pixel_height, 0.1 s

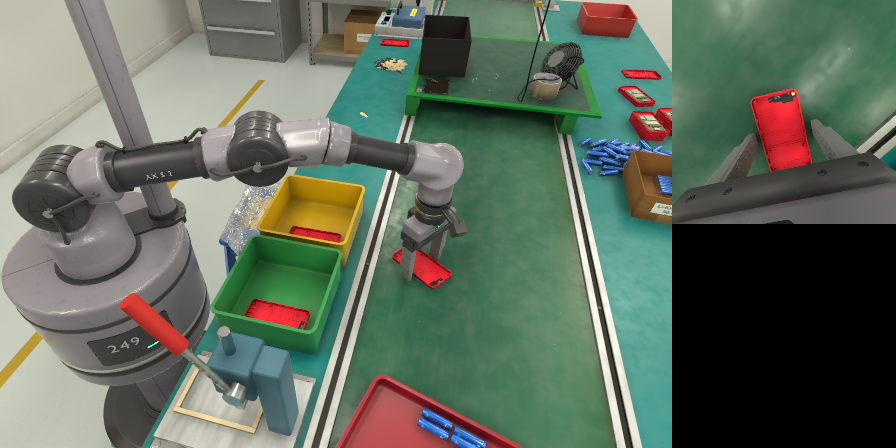R 179 724 643, 0 100 0, -76 0 -64, 83. Camera 736, -1 68 73, 100 1 0

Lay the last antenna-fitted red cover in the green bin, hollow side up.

R420262012500501500460
